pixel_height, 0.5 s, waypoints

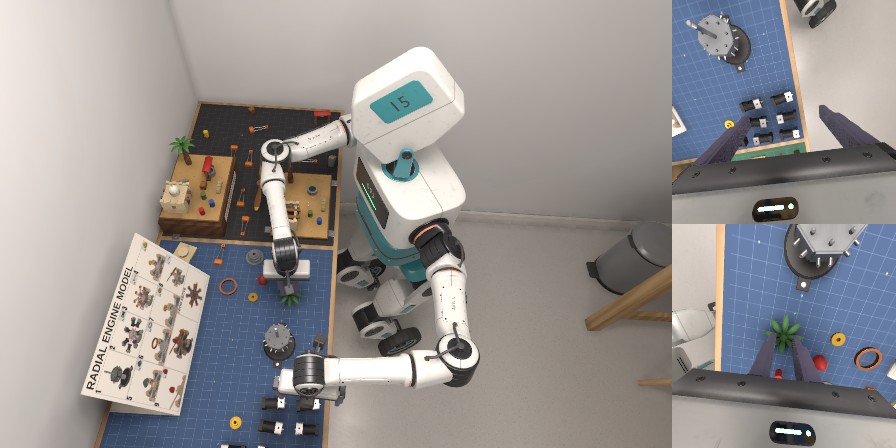R -92 1267 537, 0 100 0, -100 0 -2, 30. L -17 1145 202, 0 100 0, 99 0 -11, 128. Base. Camera 1314, 4 85 53, 100 -4 0

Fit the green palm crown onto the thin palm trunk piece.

R289291028 L309396168499502500500 B500500500
